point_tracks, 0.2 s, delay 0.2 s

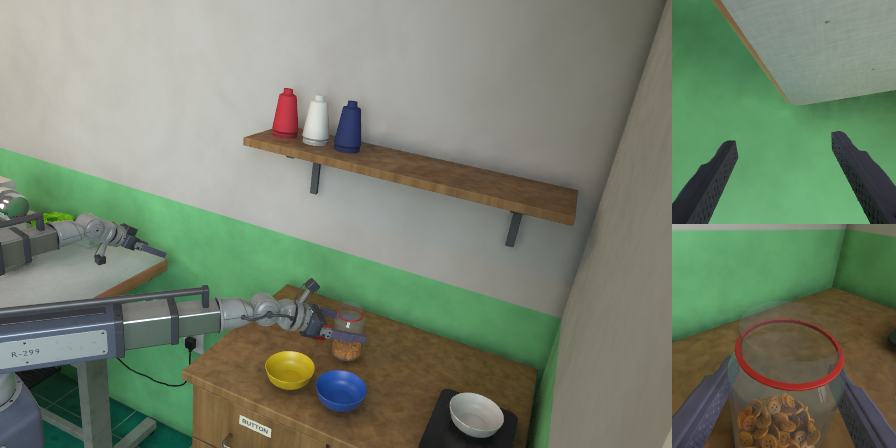R 46 251 1280, 86 26 44, 32 40 -86, 75. L -571 78 1655, 43 30 85, -80 -32 51, 80. Camera 1598, 11 -91 -39
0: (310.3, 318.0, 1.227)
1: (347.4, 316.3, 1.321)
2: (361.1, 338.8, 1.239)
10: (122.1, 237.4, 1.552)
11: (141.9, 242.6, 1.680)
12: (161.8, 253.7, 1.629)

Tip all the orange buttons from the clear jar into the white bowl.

0: (305.2, 313.4, 1.213)
1: (345.3, 306.8, 1.300)
2: (358.4, 326.6, 1.227)
10: (122.0, 237.3, 1.552)
11: (141.8, 242.6, 1.680)
12: (161.7, 253.6, 1.629)
